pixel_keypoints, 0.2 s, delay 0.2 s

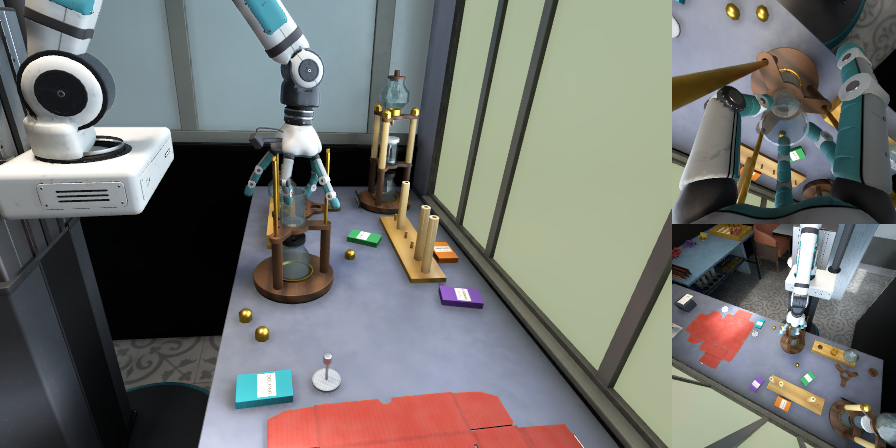R -93 -65 836, -11 93 36, 19 -34 92, 52, tips 0 -34 146, 89 -29 145, 20 28 147, -20 28 146, -99 -32 140. Base. Camera 531, 4 -90 -43

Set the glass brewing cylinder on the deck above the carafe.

R461371501451460497461446504t500499500i500500500m501501500r500501500l500499499 B500500500
